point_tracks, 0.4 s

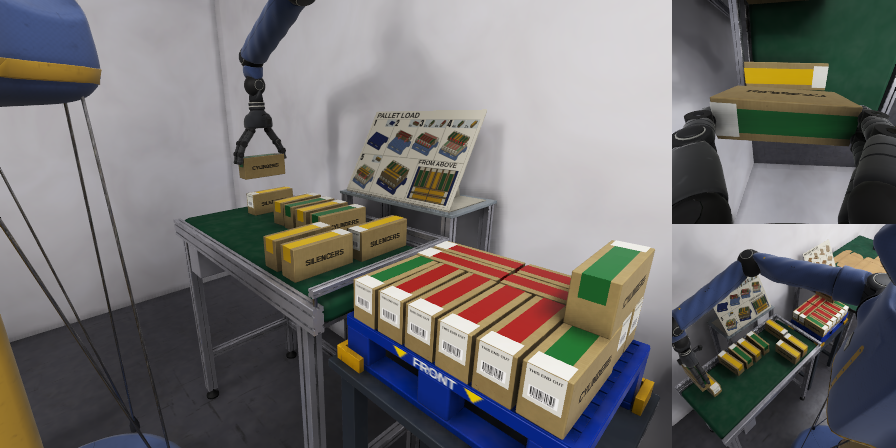R -289 -259 1431, 4 95 31, -78 22 -58, 152, tips 0 -95 174, 15 98 173, -15 98 173. Base. Camera 372, -2 -96 -30
0: (257.8, 124.8, 1.394)
1: (280.1, 154.1, 1.481)
2: (240.3, 159.2, 1.381)
3: (0.000, -0.095, 0.174)
4: (0.015, 0.098, 0.173)
5: (-0.015, 0.098, 0.173)
base: (0.000, 0.000, 0.000)

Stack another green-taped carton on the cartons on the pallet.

0: (272.0, 122.1, 1.297)
1: (294.9, 153.9, 1.383)
2: (253.0, 158.8, 1.283)
3: (0.000, -0.064, 0.183)
4: (0.015, 0.073, 0.182)
5: (-0.015, 0.072, 0.182)
base: (0.000, 0.000, 0.001)
